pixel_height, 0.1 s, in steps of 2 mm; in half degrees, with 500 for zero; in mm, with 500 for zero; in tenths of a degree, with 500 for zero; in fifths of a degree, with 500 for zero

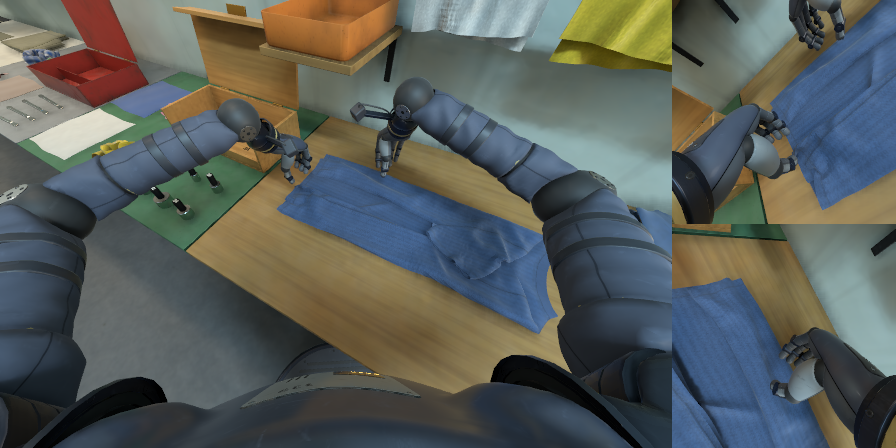R 129 421 494, 0 97 -22, -1 22 97, 37, tips 15 22 124, 21 73 125, 4 74 125, -13 75 122, -27 76 109. L -104 419 466, -1 100 0, -58 0 -82, 35, tips 15 -22 124, 21 -72 125, 4 -73 125, -12 -73 122, -28 -75 110. Base. Head -3 54. Camera 1292, 0 81 58, 100 0 0

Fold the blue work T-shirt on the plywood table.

R368161437506491500497t500502499i500498500m500498500r500496500l500497500 L294176436500513499493t500493499i499504499m500503500r500503500l500503500 B500500500 E500500
